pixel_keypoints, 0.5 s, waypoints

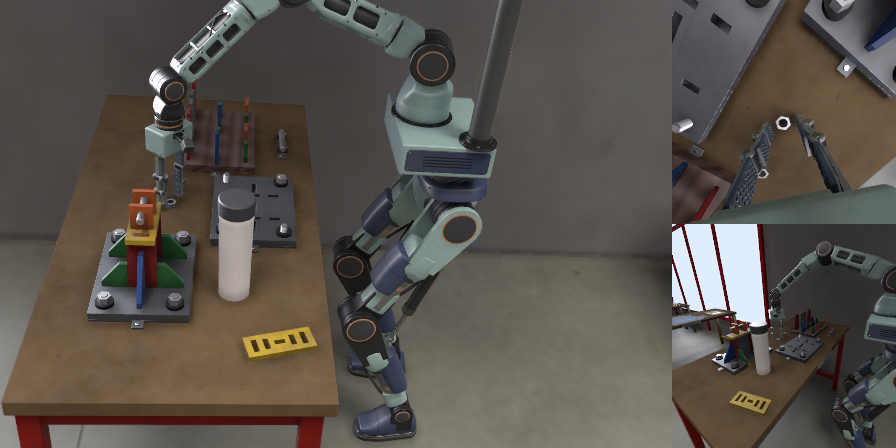R -399 -78 1902, -11 82 57, -56 42 -71, 42. Base. Camera 1839, 10 -82 -56

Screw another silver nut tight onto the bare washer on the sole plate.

R334398506343454506326470506 B500500500
